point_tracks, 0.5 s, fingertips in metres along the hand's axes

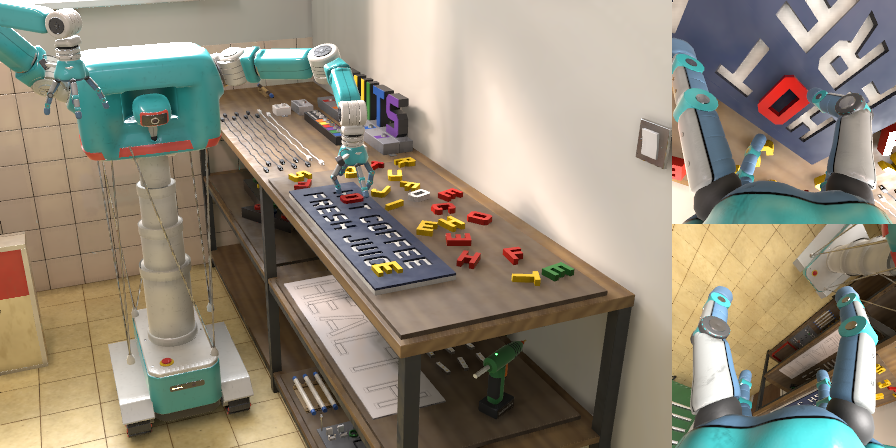R -670 -301 2020, 2 92 40, 94 -15 31, 126, tips 0 -73 123, 72 0 123, 0 72 123, -72 0 123. L 48 -101 2186, 1 92 39, -94 15 -32, 69, tips 0 41 123, 96 0 109, 0 -41 123, -96 0 108. Base. Camera 844, -2 -92 -40
0: (68.7, 60.2, 1.972)
1: (46.0, 109.7, 1.998)
2: (104.8, 103.7, 2.043)
3 thumb: (0.000, -0.073, 0.123)
4 index: (0.072, 0.000, 0.123)
5 middle: (0.000, 0.072, 0.123)
6 ring: (-0.072, 0.000, 0.123)
10: (351.8, 145.6, 2.139)
11: (337.3, 189.0, 2.171)
12: (366.7, 184.7, 2.200)
13 thumb: (0.000, 0.041, 0.123)
14 index: (0.096, 0.000, 0.109)
15 middle: (0.000, -0.041, 0.123)
16 ring: (-0.096, 0.000, 0.108)
base: (0.000, 0.000, 0.000)

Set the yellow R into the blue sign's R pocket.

0: (68.9, 60.1, 1.973)
1: (46.1, 109.5, 1.998)
2: (105.0, 103.6, 2.044)
10: (370.7, 131.2, 2.242)
11: (356.5, 172.7, 2.275)
12: (384.4, 168.8, 2.303)
13 thumb: (0.000, 0.040, 0.124)
15 middle: (0.000, -0.041, 0.124)
16 ring: (-0.097, 0.000, 0.108)
